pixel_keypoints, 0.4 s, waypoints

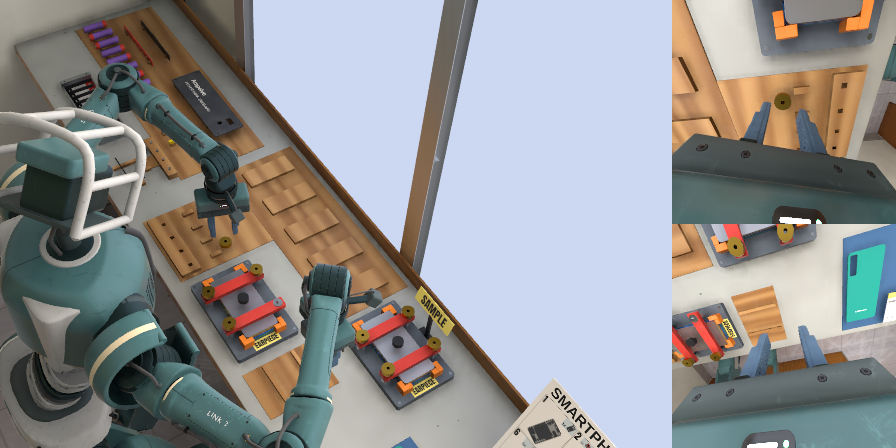R -20 232 1597, -5 64 76, 54 66 -52, 40. L -247 12 1932, -6 64 76, -97 15 -20, 37. Base. Camera 1545, 5 -64 -77

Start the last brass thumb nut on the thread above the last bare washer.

R491632500 L386457505376515504400507506
